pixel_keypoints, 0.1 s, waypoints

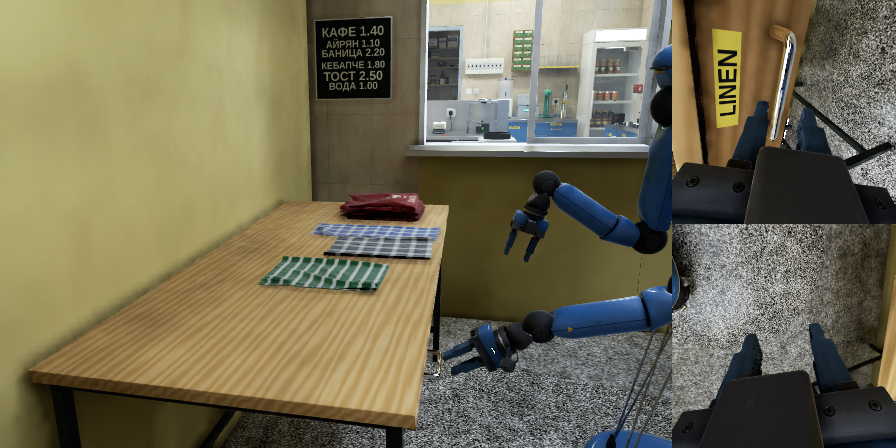R 540 89 1627, -28 91 29, -93 -33 14, 50. L 281 336 1318, -83 45 32, 50 86 9, 32. Base. Camera 1359, -2 -97 -25

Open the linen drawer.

R694488500690549500667537500 L654676504614717504604691504 B500500500
